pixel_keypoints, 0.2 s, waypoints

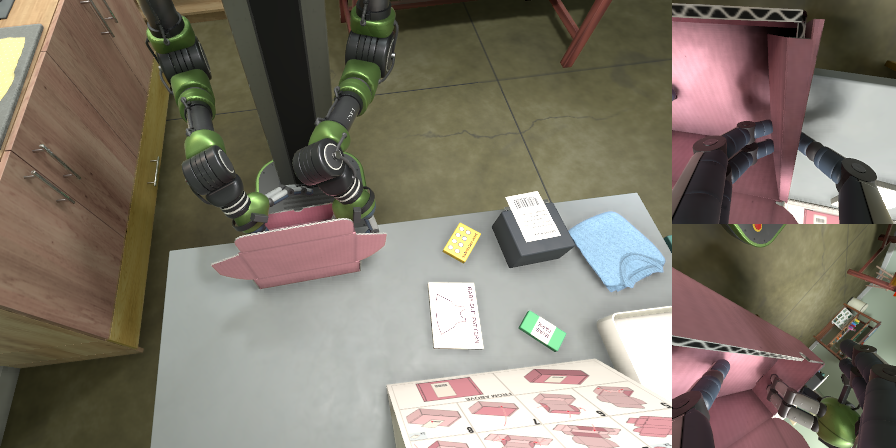R -90 -11 868, 75 10 65, 27 -95 -16, 120, tips 0 -69 145, 12 68 146, -12 68 147. L 36 47 858, -1 75 66, 99 -8 11, 18, tips 0 17 144, 12 -19 145, -12 -16 145. Base. Camera 819, -5 -46 -89

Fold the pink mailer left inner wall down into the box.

R415489518454536523468448511t500481492i500501500m500500500 L520465499520528495510529496t500480491i500512496m500514495 B500500500
